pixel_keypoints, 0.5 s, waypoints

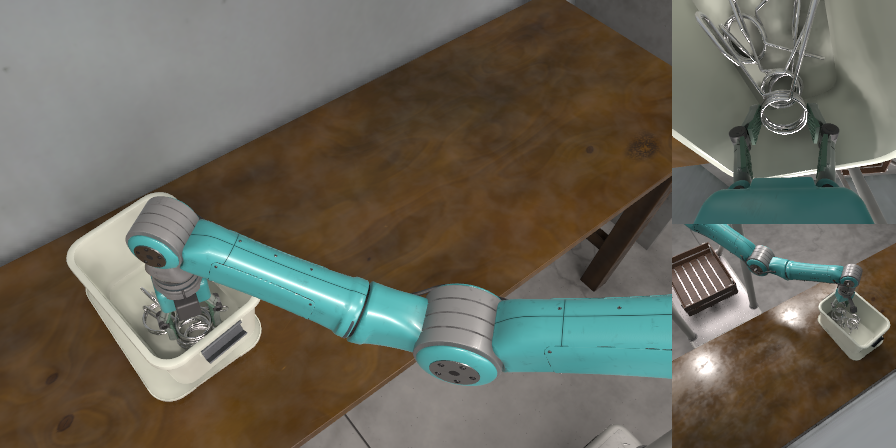R -225 155 945, -3 62 78, 92 -29 26, 57. Camera 961, 0 -59 -81

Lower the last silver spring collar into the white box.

R346596525341667524380648518
